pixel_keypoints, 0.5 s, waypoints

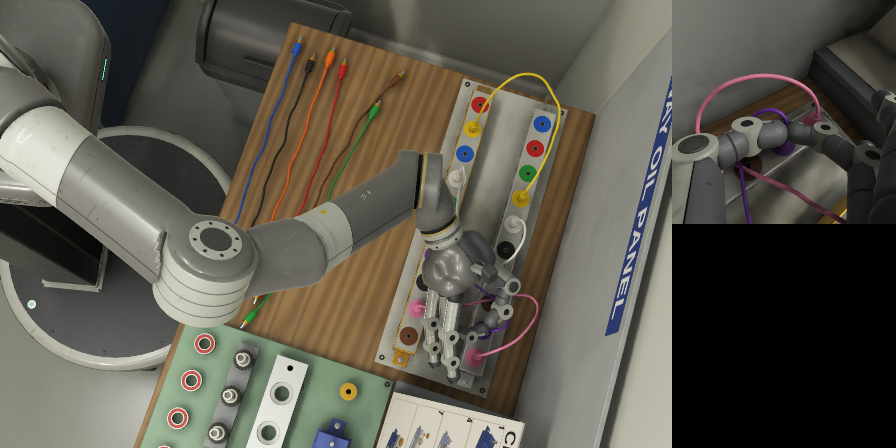R 240 164 1341, 44 81 38, -82 54 -20, 0, tips 0 -9 157, 30 94 176, 0 11 160, -30 94 177. Base. Camera 1408, 0 -23 -97

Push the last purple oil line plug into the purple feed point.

R622565504655650505646660505t500509495i500500500m500484492r500500500 B500500500
